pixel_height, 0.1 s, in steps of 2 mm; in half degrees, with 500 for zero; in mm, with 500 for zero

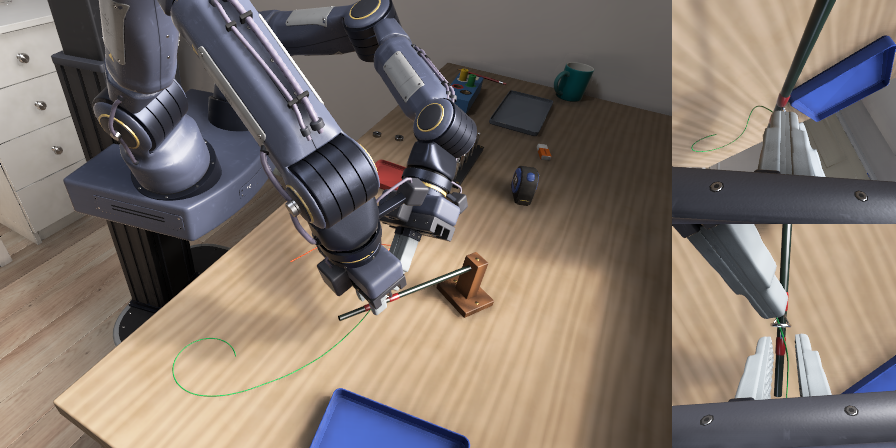R 73 447 400, 28 94 20, 59 0 -81, 18. L 103 444 431, -30 70 -65, 57 -42 -71, 0. Camera 1300, 4 63 78, 100 -6 0

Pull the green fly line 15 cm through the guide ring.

R368291434 L395274429505496501500
